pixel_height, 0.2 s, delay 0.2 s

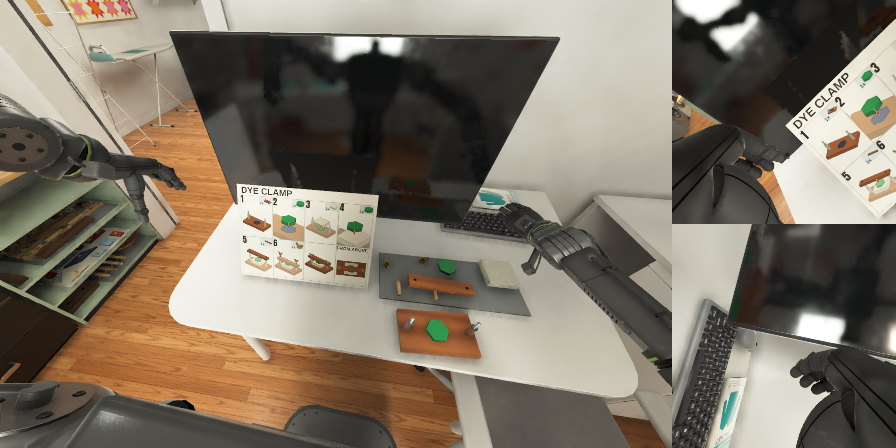R 521 460 435, 69 58 45, -50 -7 86, 81, tips 12 -19 99, 18 98 99, 3 98 100, -11 99 97, -23 92 83. L -334 280 333, 0 100 0, -17 0 -99, 81, tips 13 10 103, 18 -89 104, 3 -90 105, -11 -90 102, -24 -88 86. Base. Camera 662, 0 72 70, 100 0 0

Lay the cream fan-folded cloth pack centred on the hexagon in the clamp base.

R512253124480546575500t500499499i500501499m500501499r500501499l500503497 L162200382500500500500 B500500500
